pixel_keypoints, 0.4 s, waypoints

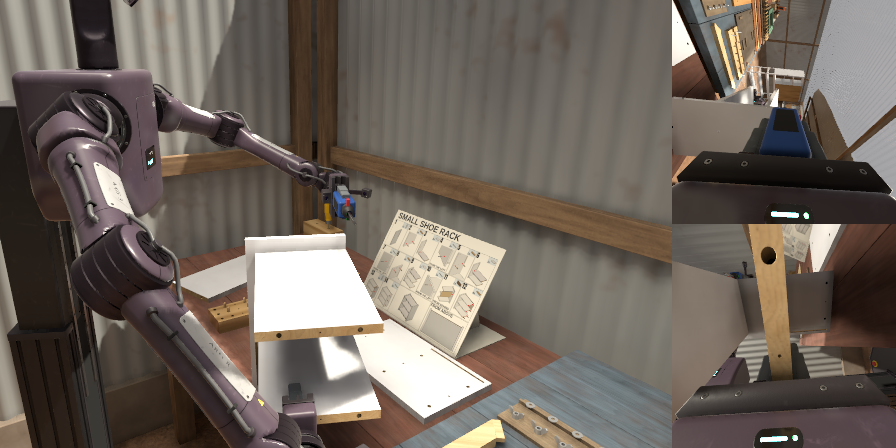R -68 286 827, -15 -27 95, 0 96 28, 16. L 23 -45 1234, 16 31 -94, 1 -95 -31, 42. Base. Camera 711, 1 -95 -31

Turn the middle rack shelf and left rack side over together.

R470743517461691523462708514 L501452501508455502508485499 B500500501
